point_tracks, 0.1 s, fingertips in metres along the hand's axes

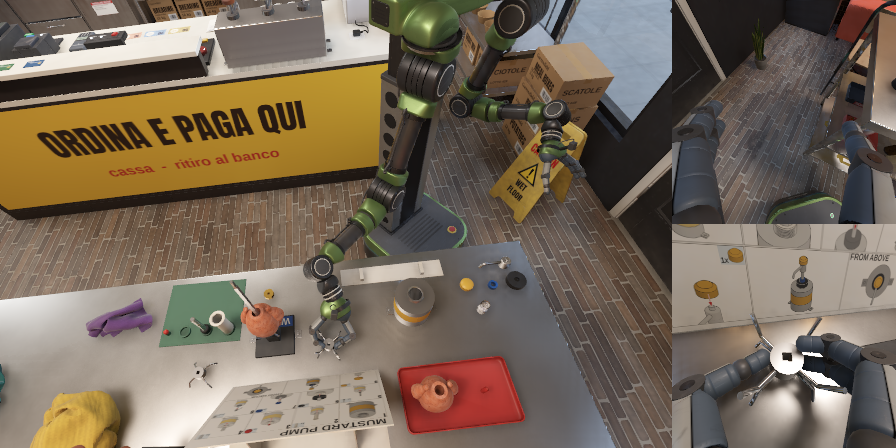R -21 363 965, -17 98 -5, -98 -17 -4, 25, tips 0 -21 128, 12 20 130, -12 22 130. L 780 -143 1136, 39 92 8, -90 40 -19, 126, tips 0 75 145, 12 -74 146, -12 -74 146. Base. Camera 1830, -8 -56 -82
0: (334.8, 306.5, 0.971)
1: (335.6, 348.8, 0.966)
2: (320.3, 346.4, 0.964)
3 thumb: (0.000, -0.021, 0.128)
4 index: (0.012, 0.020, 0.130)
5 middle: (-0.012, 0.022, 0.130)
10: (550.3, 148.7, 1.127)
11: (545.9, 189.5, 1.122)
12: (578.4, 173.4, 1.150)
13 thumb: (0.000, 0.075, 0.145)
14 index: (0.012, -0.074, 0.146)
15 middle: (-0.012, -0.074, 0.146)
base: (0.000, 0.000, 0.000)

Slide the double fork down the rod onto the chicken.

0: (334.5, 305.7, 0.965)
1: (331.5, 347.6, 0.959)
2: (323.8, 346.4, 0.958)
3 thumb: (0.000, -0.009, 0.122)
4 index: (0.012, 0.011, 0.126)
5 middle: (-0.012, 0.011, 0.125)
